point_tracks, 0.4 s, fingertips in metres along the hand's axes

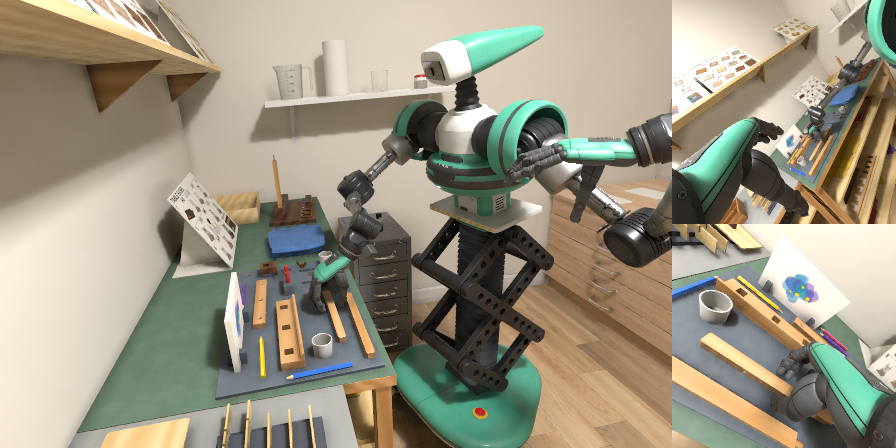R -12 204 983, 8 94 34, -98 14 -16, 30, tips 15 24 125, 23 69 126, 6 69 126, -10 41 66, -22 39 59. L 349 -46 650, -36 76 53, 79 55 -25, 96, tips 15 12 123, 21 -106 124, 4 -106 125, -13 -107 122, -28 -104 102. Base. Camera 1315, -8 -94 -34
0: (326.2, 260.7, 0.942)
1: (339.9, 301.7, 0.987)
2: (320.6, 305.1, 0.979)
3 thumb: (0.015, 0.024, 0.125)
4 index: (0.023, 0.069, 0.126)
5 middle: (0.006, 0.069, 0.126)
6 ring: (-0.010, 0.041, 0.066)
7 little: (-0.022, 0.039, 0.059)
10: (593.8, 132.1, 0.586)
11: (575.2, 214.5, 0.635)
12: (511.1, 177.5, 0.665)
13 thumb: (0.015, 0.012, 0.123)
14 index: (0.021, -0.106, 0.124)
15 middle: (0.004, -0.106, 0.125)
16 ring: (-0.013, -0.107, 0.122)
17 little: (-0.028, -0.104, 0.102)
base: (0.000, 0.000, 0.000)

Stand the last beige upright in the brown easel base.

0: (326.3, 262.1, 0.944)
1: (339.4, 303.1, 0.988)
2: (321.2, 306.3, 0.981)
3 thumb: (0.015, 0.028, 0.125)
4 index: (0.023, 0.066, 0.126)
5 middle: (0.006, 0.066, 0.126)
6 ring: (-0.010, 0.040, 0.066)
7 little: (-0.021, 0.038, 0.059)
10: (593.8, 131.9, 0.587)
11: (575.2, 214.3, 0.636)
12: (511.0, 177.3, 0.665)
